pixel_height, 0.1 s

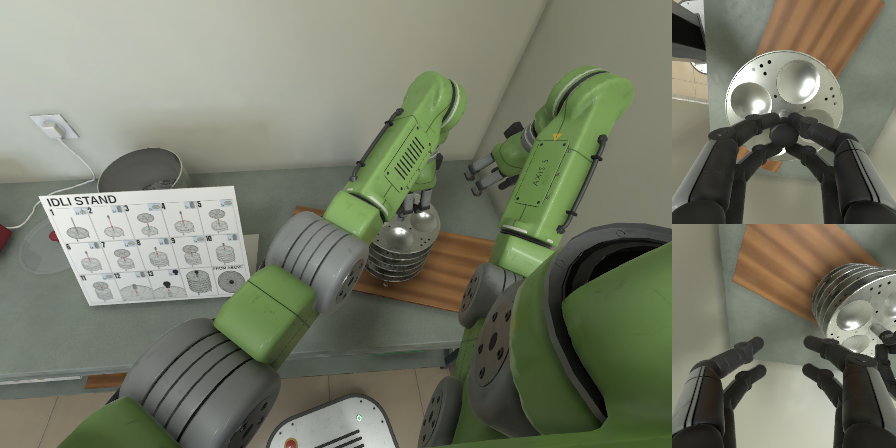R 326 503 462, -9 95 29, -95 0 -30, 44, tips 18 -30 147, 18 30 146, -18 30 146, -18 -30 146. L 151 546 431, 1 100 1, -22 0 97, 8, tips 19 11 145, 18 -12 145, -18 -9 145, -18 9 144. Base. Camera 793, 0 82 57, 100 0 0

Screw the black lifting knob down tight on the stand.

R487180289500500500499t500501500i500499500m500500500r500500500 L403205240500547501492t499492497i501513495m501510496r501490496 B500500500
